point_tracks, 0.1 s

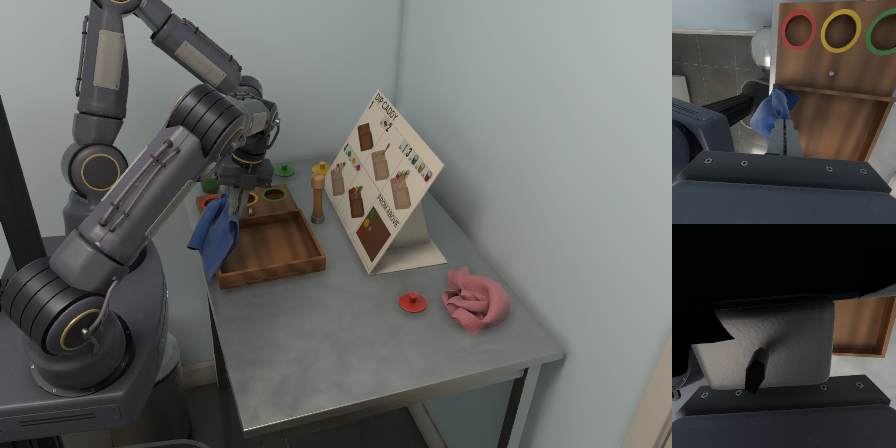R -213 -28 1364, -25 83 49, 91 4 40, 6. L -244 -82 1441, -26 83 49, 92 5 40, 2. Base. Camera 900, 2 -83 -56
0: (245.5, 160.3, 1.305)
1: (229.1, 209.5, 1.358)
2: (241.0, 210.1, 1.369)
10: (236.4, 139.0, 1.382)
11: (231.6, 187.1, 1.446)
12: (222.2, 186.4, 1.437)
base: (0.000, 0.000, 0.000)

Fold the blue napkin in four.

0: (265.9, 171.3, 1.323)
1: (250.4, 217.6, 1.384)
2: (259.3, 217.8, 1.393)
10: (255.8, 149.5, 1.401)
11: (250.0, 194.5, 1.471)
12: (241.5, 194.2, 1.463)
